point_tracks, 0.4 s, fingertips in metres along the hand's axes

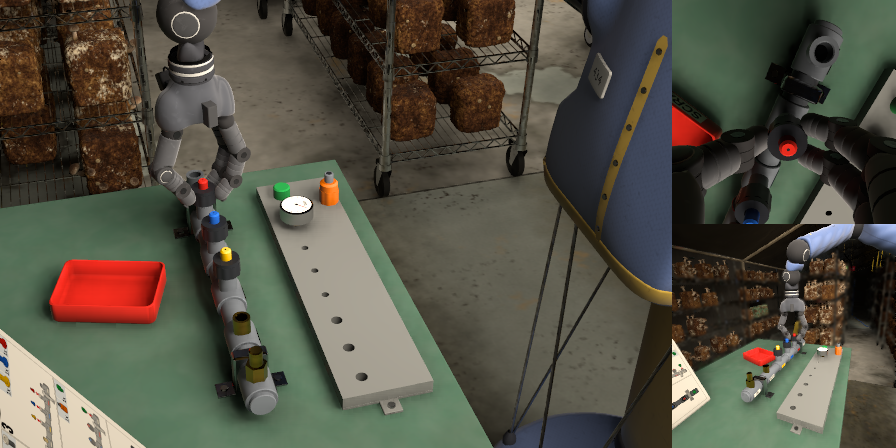R -191 -51 1417, -1 82 58, 81 -34 49, 24, tips 0 -23 176, 15 23 178, -15 23 177. Camera 862, 1 -82 -58
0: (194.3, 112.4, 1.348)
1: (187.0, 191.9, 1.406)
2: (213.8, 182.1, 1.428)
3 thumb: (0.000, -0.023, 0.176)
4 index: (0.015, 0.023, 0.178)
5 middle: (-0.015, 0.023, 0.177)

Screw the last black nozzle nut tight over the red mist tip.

0: (193.9, 110.6, 1.351)
1: (190.3, 184.1, 1.422)
2: (209.9, 186.2, 1.418)
3 thumb: (0.000, 0.002, 0.165)
4 index: (0.015, 0.003, 0.170)
5 middle: (-0.015, 0.004, 0.170)
